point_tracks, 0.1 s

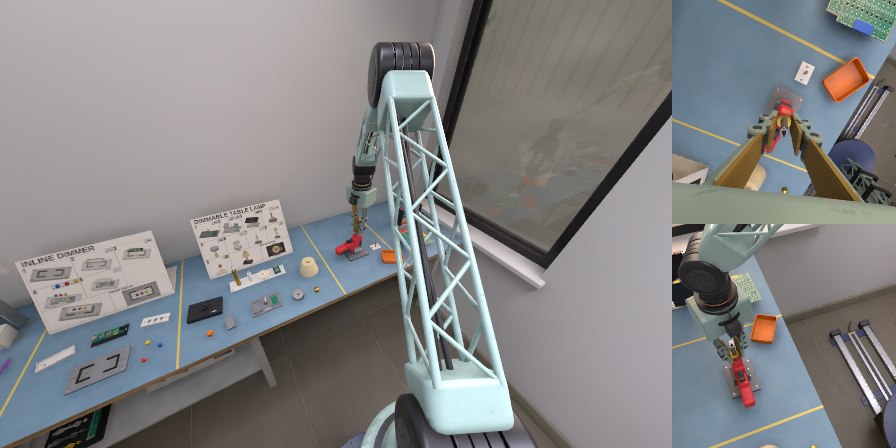R 115 25 1152, 0 81 59, 69 43 -59, 25. Camera 866, 0 -81 -59
0: (358.8, 208.1, 1.081)
1: (354.1, 226.0, 1.165)
2: (360.7, 229.9, 1.138)

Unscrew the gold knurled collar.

0: (358.8, 208.1, 1.081)
1: (355.5, 227.4, 1.155)
2: (359.2, 228.4, 1.148)
